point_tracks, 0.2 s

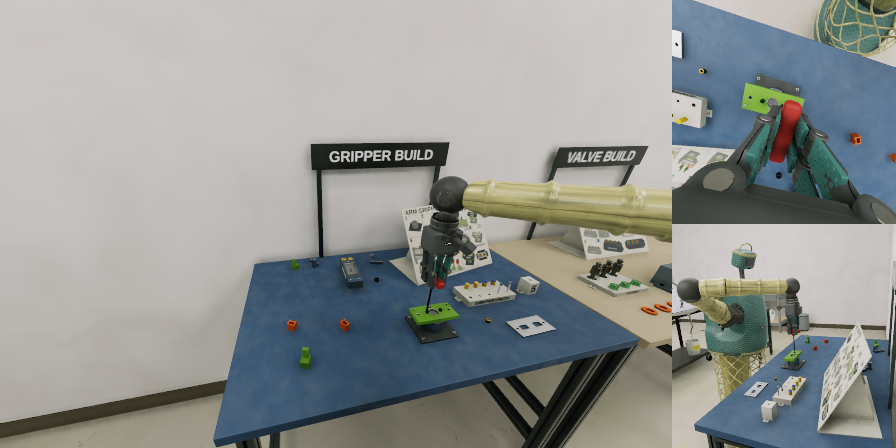R 265 146 610, 0 93 38, -98 7 -17, 19. Base. Camera 560, 0 -92 -39
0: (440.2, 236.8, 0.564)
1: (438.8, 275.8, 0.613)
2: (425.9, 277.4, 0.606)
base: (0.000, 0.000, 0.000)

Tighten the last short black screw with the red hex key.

0: (441.0, 236.9, 0.564)
1: (435.0, 275.3, 0.615)
2: (430.8, 277.9, 0.604)
